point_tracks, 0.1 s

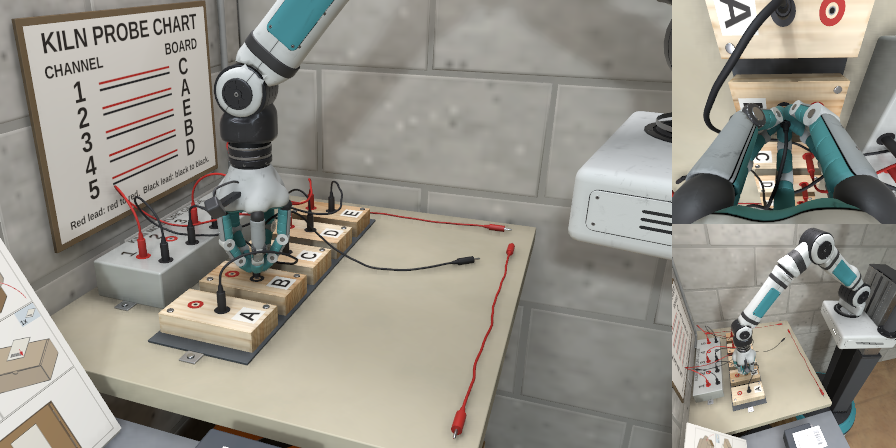R -117 54 943, 0 93 38, -24 -37 90, 6, tips 0 -9 146, 10 -3 146, 7 10 146, -6 10 147, -9 -3 147. Base. Camera 468, 0 -93 -38
0: (250.8, 182.2, 0.897)
1: (256.1, 263.7, 0.931)
2: (253.8, 256.3, 0.954)
3: (0.000, -0.009, 0.146)
4: (0.010, -0.003, 0.146)
5: (0.007, 0.010, 0.146)
6: (-0.006, 0.010, 0.147)
7: (-0.009, -0.003, 0.147)
base: (0.000, 0.000, 0.000)

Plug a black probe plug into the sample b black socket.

0: (251.9, 190.1, 0.902)
1: (258.6, 275.1, 0.924)
2: (253.7, 259.5, 0.972)
3: (0.000, 0.019, 0.124)
4: (-0.026, 0.008, 0.112)
5: (-0.016, -0.021, 0.112)
6: (0.017, -0.023, 0.111)
7: (0.029, 0.009, 0.111)
